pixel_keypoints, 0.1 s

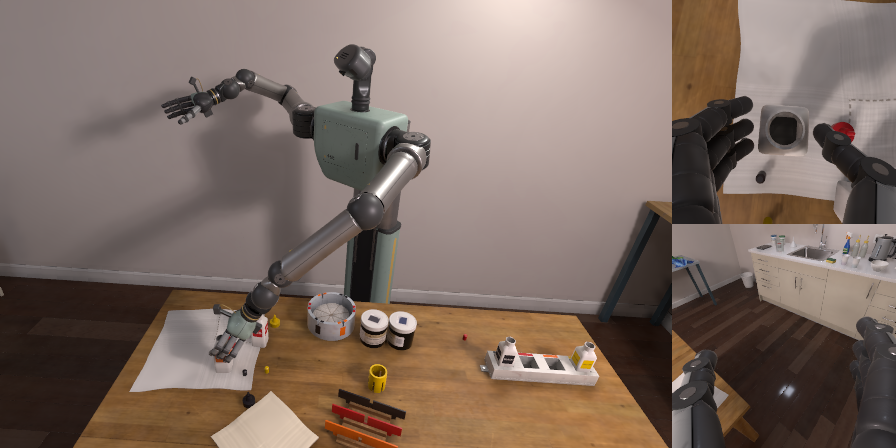R -592 -399 1476, -77 54 -35, -61 -44 66, 126, tips 0 -75 145, 23 74 147, 0 74 147, -23 74 147. L -336 361 1193, -60 71 37, -1 -47 88, 57, tips 0 37 145, 23 -37 146, 0 -37 147, -23 -37 147. Base. Camera 1007, 5 -87 -49

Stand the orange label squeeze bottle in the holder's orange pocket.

R368316500346345500333330500 L408646505390667508384699502t500501500i500500500m500500500r500500500 B500500500
